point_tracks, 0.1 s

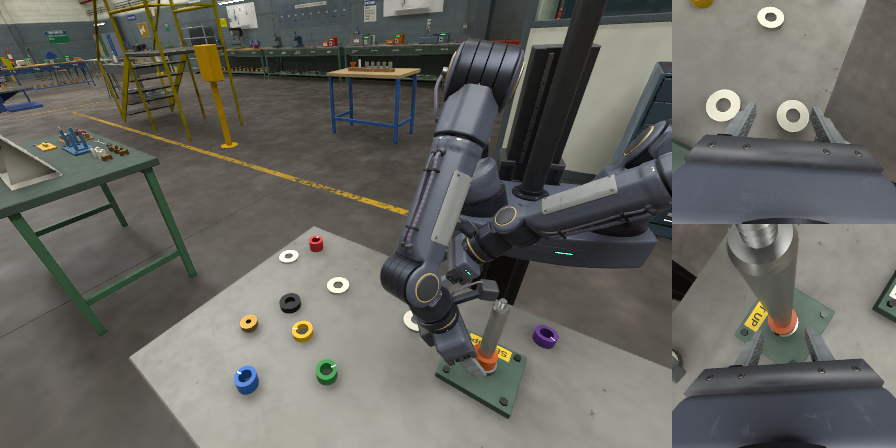R 243 233 548, 60 68 43, -2 55 -84, 59. L 222 126 723, -59 55 60, 30 -54 79, 79. Base. Camera 561, -6 -83 -55
0: (439.7, 315.7, 0.496)
1: (462.2, 333.3, 0.581)
2: (477.6, 373.2, 0.514)
10: (471.0, 250.9, 0.651)
11: (429.1, 262.3, 0.762)
12: (426.8, 290.5, 0.684)
base: (0.000, 0.000, 0.000)

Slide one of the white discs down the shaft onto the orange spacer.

0: (407.2, 312.9, 0.496)
1: (435.7, 332.1, 0.579)
2: (445.7, 372.0, 0.512)
10: (469.3, 252.4, 0.644)
11: (422.7, 268.4, 0.741)
12: (430.7, 299.2, 0.659)
